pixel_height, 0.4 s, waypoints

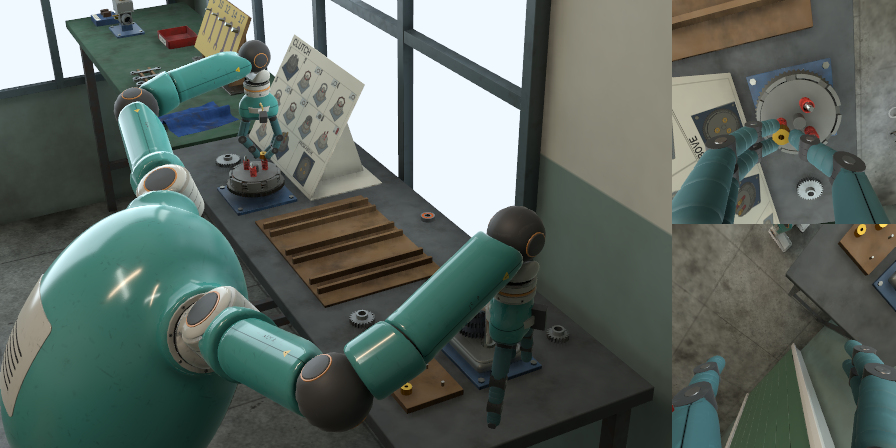R 203 845 1061, 0 100 1, 37 -1 93, 126, tips 0 -75 146, 12 74 147, -12 74 147. L -210 957 2089, 0 100 0, -99 0 -17, 9, tips 0 13 145, 12 -13 147, -12 -13 147. Base. Camera 1070, -2 49 87, 100 4 0

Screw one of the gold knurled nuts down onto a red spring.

R506381225 L261152109500501500491t500486495i500511495m500513494 B500500500
